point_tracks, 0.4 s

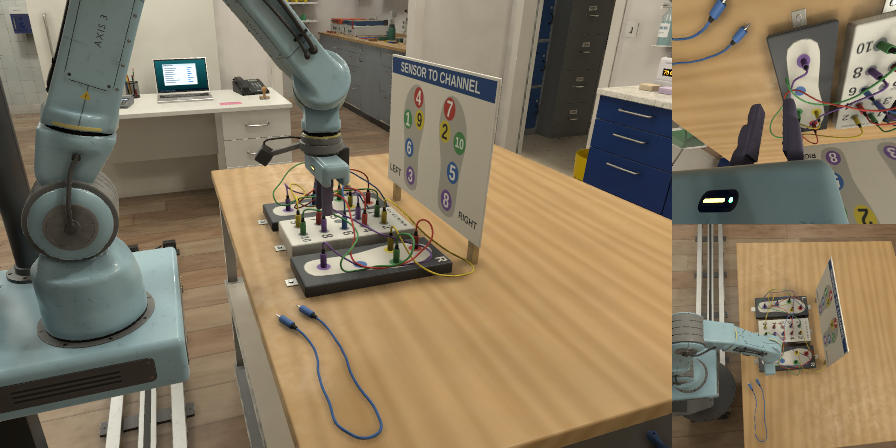R -24 -37 845, 0 91 41, -33 -39 86, 23. Base. Camera 480, 0 -91 -41
0: (320.2, 130.5, 0.796)
1: (324.9, 205.7, 0.826)
2: (317.1, 196.8, 0.863)
base: (0.000, 0.000, 0.000)

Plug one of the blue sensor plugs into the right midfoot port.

0: (332.3, 146.5, 0.770)
1: (323.0, 223.5, 0.798)
2: (322.3, 213.0, 0.837)
